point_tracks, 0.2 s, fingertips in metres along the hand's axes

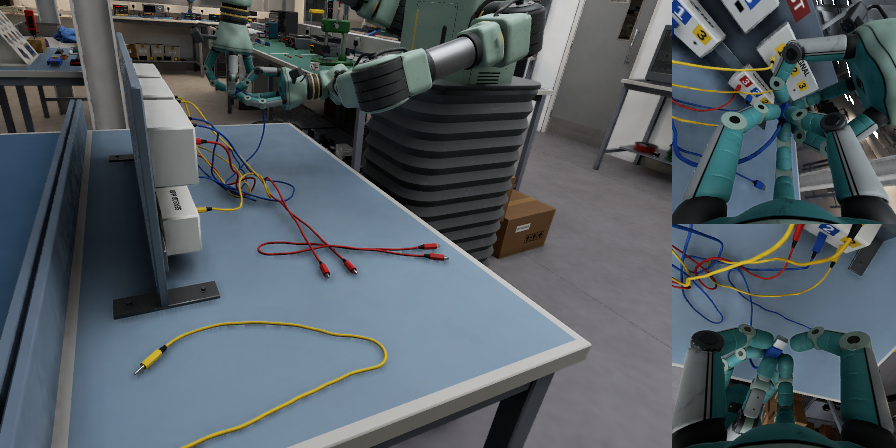R -247 -303 982, -17 89 42, -30 -46 84, 21, tips 0 -21 132, 14 8 131, -15 11 131. L -217 -305 983, -96 15 -23, -3 -89 -46, 9, tips 0 10 145, 12 -6 146, -12 -7 147. Base. Camera 384, 8 -89 -46
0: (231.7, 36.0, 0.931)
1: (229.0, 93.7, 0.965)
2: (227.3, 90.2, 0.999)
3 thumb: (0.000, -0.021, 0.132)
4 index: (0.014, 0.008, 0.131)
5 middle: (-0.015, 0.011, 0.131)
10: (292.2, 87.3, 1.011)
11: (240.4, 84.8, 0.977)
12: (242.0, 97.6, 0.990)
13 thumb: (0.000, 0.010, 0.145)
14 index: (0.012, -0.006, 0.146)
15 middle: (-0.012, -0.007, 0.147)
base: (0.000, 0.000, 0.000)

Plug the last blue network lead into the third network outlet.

0: (227.6, 28.4, 0.929)
1: (224.9, 86.5, 0.962)
2: (223.3, 83.1, 0.998)
5 middle: (-0.016, 0.010, 0.132)
10: (292.1, 87.3, 1.011)
11: (240.5, 86.7, 0.979)
12: (241.6, 95.6, 0.988)
13 thumb: (0.000, -0.002, 0.139)
14 index: (-0.007, 0.002, 0.135)
15 middle: (0.008, 0.002, 0.135)
